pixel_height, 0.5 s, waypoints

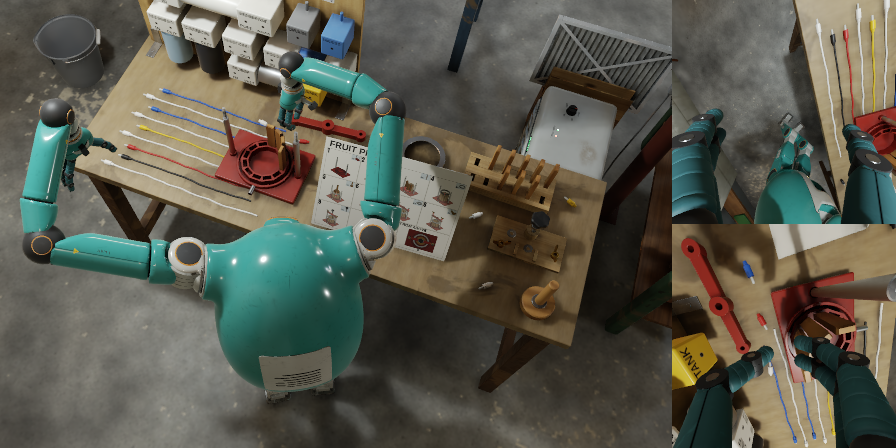R -88 1585 1119, -2 100 -5, -52 -5 -86, 22, tips 0 -20 145, 12 19 146, -12 19 146. L -608 1456 872, 0 100 1, 66 -1 75, 126, tips 0 75 145, 12 -74 147, -12 -74 147. Base. Camera 1771, 2 90 44, 100 -3 0

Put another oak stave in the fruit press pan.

R357122194501553498501t500501500i500501500m500501500 L089165315 B500500500
